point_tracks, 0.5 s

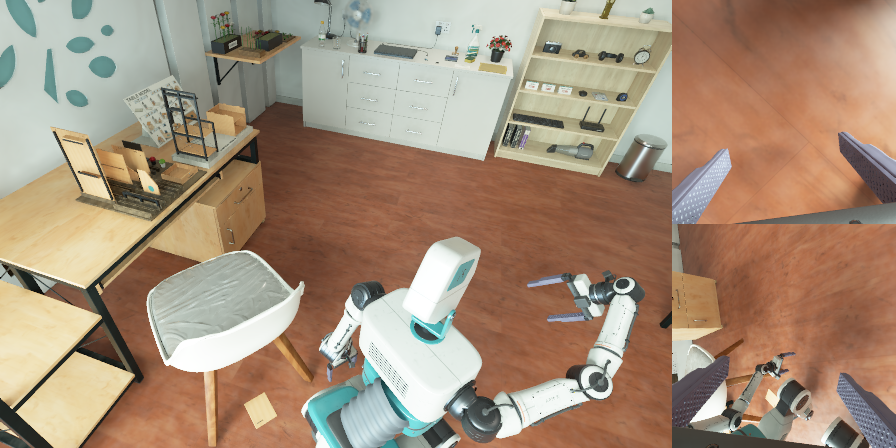R 706 264 1312, -55 28 79, 52 85 5, 128. L 27 737 1912, -4 77 64, -83 33 -45, 128. Base. Camera 1840, 4 -77 -64
0: (577.6, 295.5, 1.218)
1: (530.4, 281.8, 1.309)
2: (551.5, 318.3, 1.316)
10: (341.8, 357.6, 1.835)
11: (328.1, 378.2, 1.878)
12: (352.5, 363.3, 1.945)
base: (0.000, 0.000, 0.000)

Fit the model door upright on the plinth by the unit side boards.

0: (577.6, 295.5, 1.218)
1: (530.4, 281.9, 1.308)
2: (551.5, 318.3, 1.316)
10: (341.8, 357.6, 1.835)
11: (328.1, 378.2, 1.878)
12: (352.5, 363.4, 1.945)
base: (-0.150, -0.002, 0.014)
